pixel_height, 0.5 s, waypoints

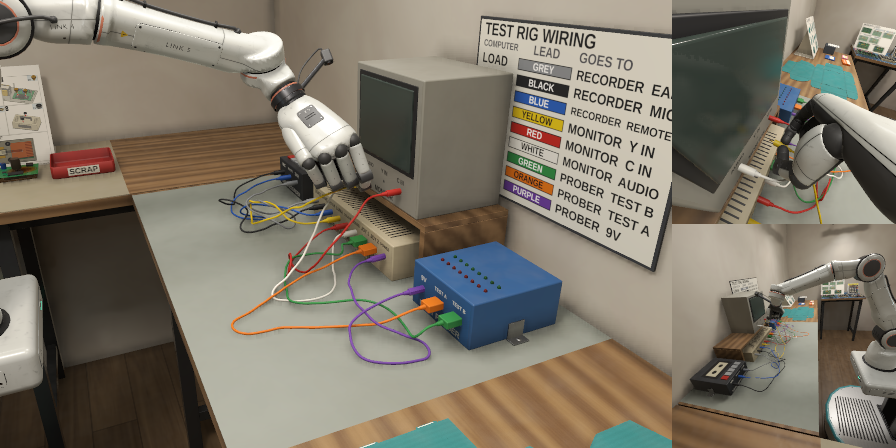R 39 369 1007, 38 90 20, 44 1 -90, 0, tips 26 54 154, 26 78 156, 9 64 89, -14 62 80, -31 60 72. Base. Camera 519, 0 40 92, 100 0 0

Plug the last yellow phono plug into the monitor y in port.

R366188144501500499500t501514492i502487493m500501497r499501497l500501498 B500500500
